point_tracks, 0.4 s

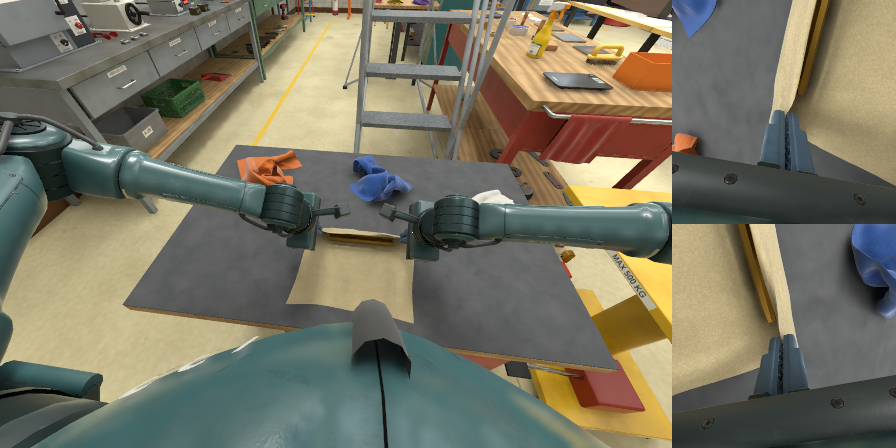R 161 33 578, -8 18 98, 12 -97 19, 2. L -46 14 597, 19 20 96, -11 98 -18, 2. Base. Head 7 49. Camera 1306, 0 -66 -75
0: (427.8, 228.7, 0.461)
1: (404.3, 241.8, 0.576)
2: (405.0, 232.4, 0.580)
10: (299.4, 218.0, 0.482)
11: (315.3, 233.4, 0.595)
12: (316.5, 224.4, 0.599)
base: (0.000, 0.000, 0.000)
head: (0.126, 0.854)

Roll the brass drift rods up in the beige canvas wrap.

0: (426.3, 242.3, 0.463)
1: (403.5, 248.1, 0.580)
2: (404.2, 239.5, 0.583)
10: (298.4, 230.3, 0.484)
11: (314.8, 239.3, 0.600)
12: (315.7, 231.0, 0.602)
